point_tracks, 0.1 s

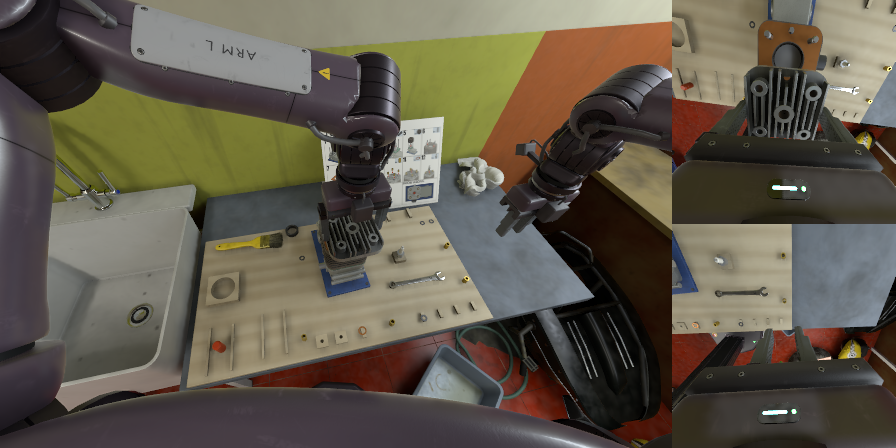R 381 9 552, 0 61 79, 97 -20 15, 30. L 33 9 513, -1 61 79, 97 -20 17, 101. Base. Head 3 52. Camera 1495, 0 -61 -79
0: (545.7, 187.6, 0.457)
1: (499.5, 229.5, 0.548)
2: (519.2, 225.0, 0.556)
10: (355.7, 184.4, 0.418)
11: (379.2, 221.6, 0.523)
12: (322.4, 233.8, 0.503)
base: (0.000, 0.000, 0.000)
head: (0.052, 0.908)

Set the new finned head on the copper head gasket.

0: (546.0, 187.8, 0.457)
1: (499.7, 229.7, 0.548)
2: (519.5, 225.2, 0.555)
10: (355.2, 181.7, 0.420)
11: (376.5, 219.7, 0.524)
12: (324.6, 230.8, 0.506)
head: (0.051, 0.908)
